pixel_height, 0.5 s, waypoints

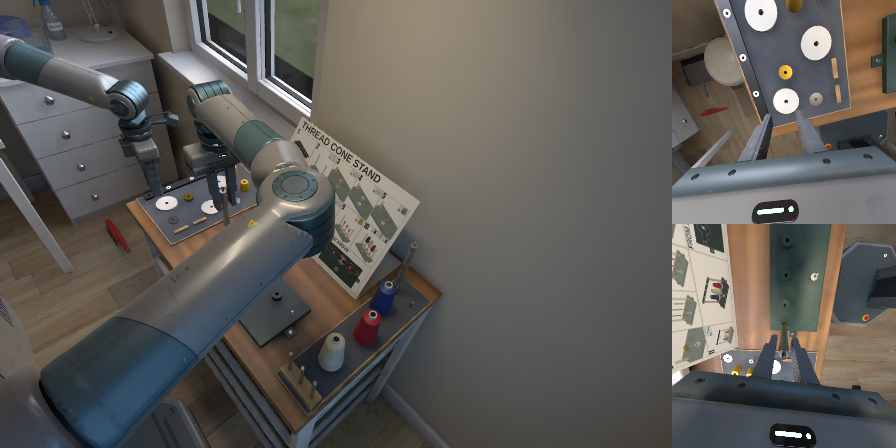R -189 624 639, 0 100 0, -80 0 -60, 25. L -416 717 769, 0 100 0, 58 0 -81, 43. Base. Camera 798, 9 72 69, 99 -13 0

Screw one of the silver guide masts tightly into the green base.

R223201174500349500500 L153186080500500500500 B500500500
